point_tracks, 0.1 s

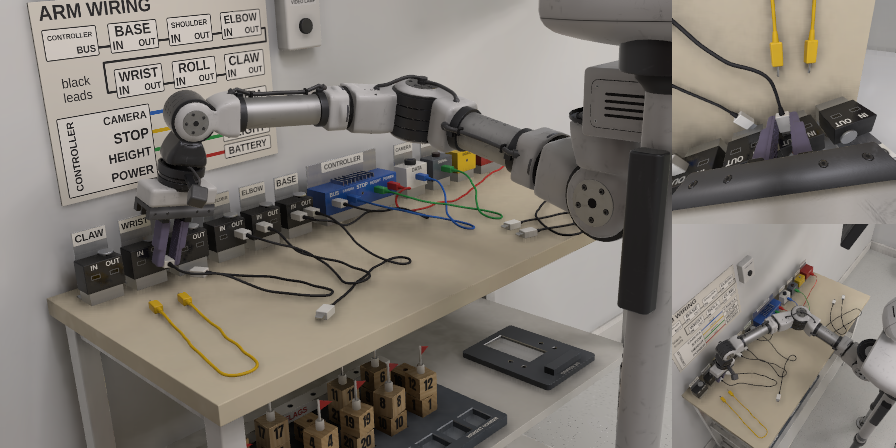R -260 50 1216, -22 92 33, -74 6 -67, 17. Base. Camera 460, -6 -95 -31
0: (177.7, 182.5, 1.176)
1: (176.2, 254.5, 1.228)
2: (154.9, 256.7, 1.203)
base: (0.000, 0.000, 0.000)

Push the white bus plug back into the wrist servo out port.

0: (173.0, 183.1, 1.172)
1: (171.6, 255.0, 1.223)
2: (160.1, 257.1, 1.210)
